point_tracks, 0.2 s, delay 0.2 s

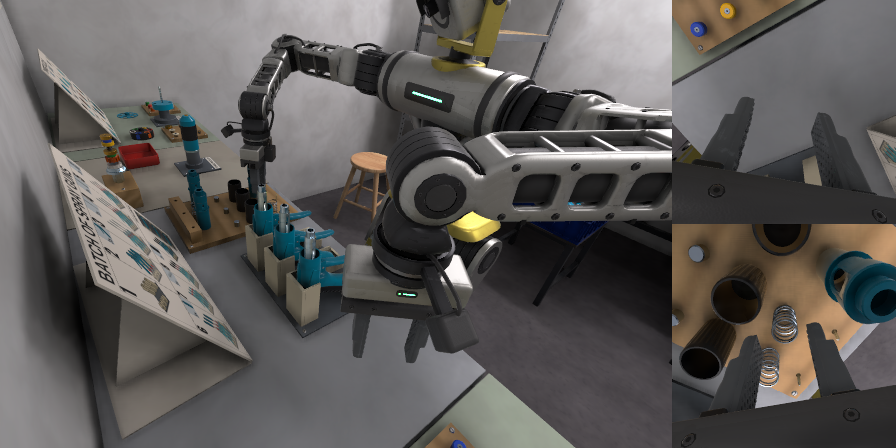R -208 -106 900, -8 83 56, 14 -54 83, 37. L 54 136 370, -8 83 56, -99 -10 0, 48. Base. Camera 497, 8 -83 -56
0: (255.5, 141.1, 0.834)
1: (254.4, 188.7, 0.877)
2: (261.3, 179.3, 0.924)
10: (405.8, 263.2, 0.303)
11: (353.8, 342.2, 0.370)
12: (414.4, 348.4, 0.370)
base: (0.000, 0.000, 0.000)

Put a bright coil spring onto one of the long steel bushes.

0: (256.6, 150.3, 0.847)
1: (255.3, 196.7, 0.890)
2: (262.1, 187.0, 0.937)
10: (405.6, 263.4, 0.303)
11: (353.7, 342.4, 0.370)
12: (414.4, 348.5, 0.370)
